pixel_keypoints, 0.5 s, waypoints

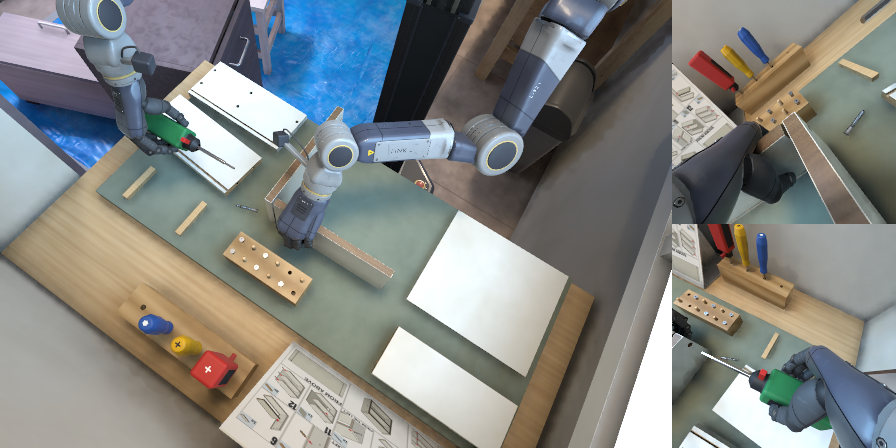R -313 -174 753, 42 15 89, -48 87 9, 36, tips 15 20 125, 21 71 126, 4 72 125, -12 72 122, -28 71 109. L -86 12 819, -5 32 95, 56 -77 28, 9, tips 15 -31 123, 21 -55 124, 2 -55 123, -12 -55 121, -27 -54 109. Base. Camera 840, 7 -35 -93

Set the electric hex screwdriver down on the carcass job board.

R311372577365388567355414565t501530491i499485496m500492498r500496499l501497500 L455481514462504510457515514t506457476i498522488m502510496r500505498l500501500 B500500500
